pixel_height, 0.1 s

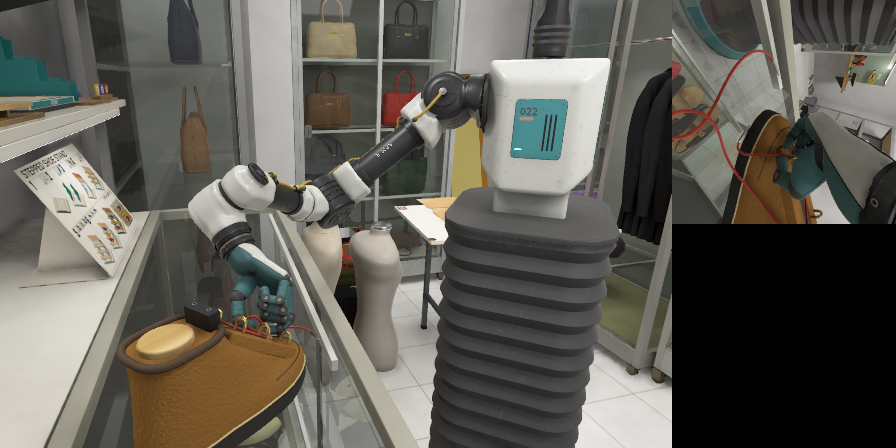R -117 374 603, -5 65 -76, 94 29 18, 4, tips 17 33 106, 18 61 107, 6 43 74, -10 41 66, -21 39 59. Base. Camera 446, 0 31 95, 100 0 0

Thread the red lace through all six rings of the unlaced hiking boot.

R259335072500500500498t500502501i500498501m500500500l500500500 B500500500
